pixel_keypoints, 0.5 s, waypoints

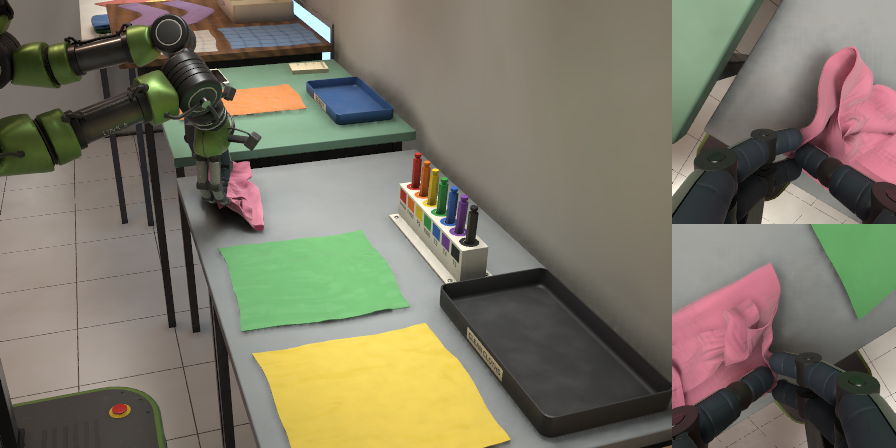R -206 -46 1340, 0 89 45, -22 44 -87, 0, tips 0 -16 144, 12 -1 145, -12 -2 144. L -253 -129 1502, 0 89 46, 73 31 -60, 0, tips 0 17 143, 12 4 145, -12 6 143. Base. Camera 634, 0 -89 -46

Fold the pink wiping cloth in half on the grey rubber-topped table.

R377343490384439491380446491t500508497i500494497m500494497 L365294494373385495366381495t500494498i500505497m500501499 B500500500
